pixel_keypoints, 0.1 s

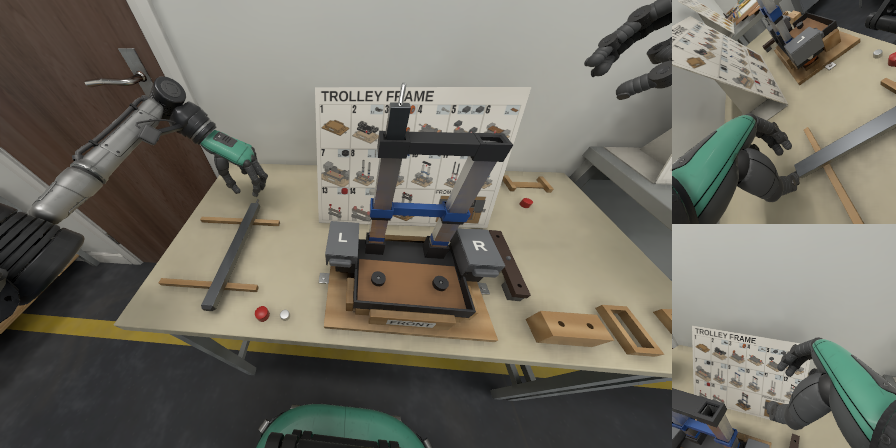R 310 -167 244, -54 39 74, 14 -83 54, 44, tips 15 17 124, 24 76 125, 6 76 125, -10 40 66, -21 39 59. L -221 -86 551, 1 71 71, -100 -5 6, 33, tips 15 -23 124, 24 -71 126, 6 -71 126, -10 -40 66, -21 -39 60. Base. Head 5 35. Camera 1194, -2 -66 -75

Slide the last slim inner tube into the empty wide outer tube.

R925094500797290505767253495t500500500i500499500m500500500r500500500l500500500 L394381509399449508422451508t500500500i500500500m500500500r500500500l500500500 B500500500
